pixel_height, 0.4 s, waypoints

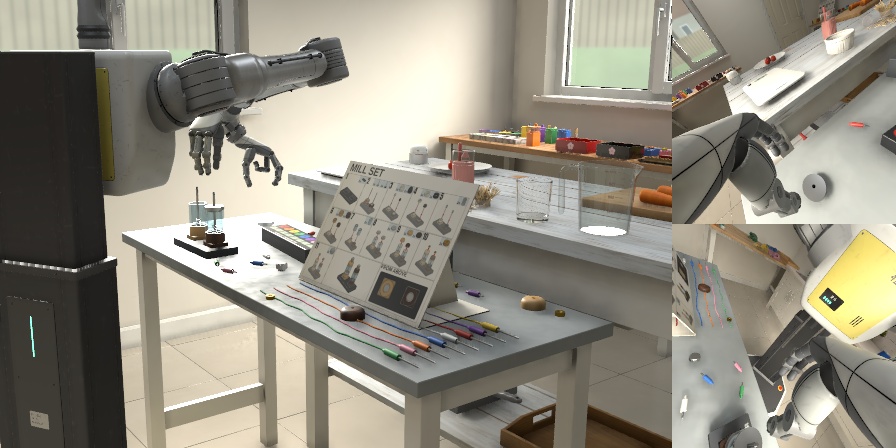R -313 295 2006, 1 100 1, -28 1 -96, 61, tips 12 12 134, 26 89 135, 7 89 135, -11 43 71. L -222 399 2402, 6 98 -17, -94 0 -35, 62, tips 12 -12 134, 25 -89 136, 7 -91 135, -11 -43 71. Base. Camera 529, 0 22 98, 100 0 0

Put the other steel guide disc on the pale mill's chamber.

R224166241499490500501t500500500i500500500m500501500r499500500 L265205057517519505498t500499500i500500500m500502500r500500501 B500500500
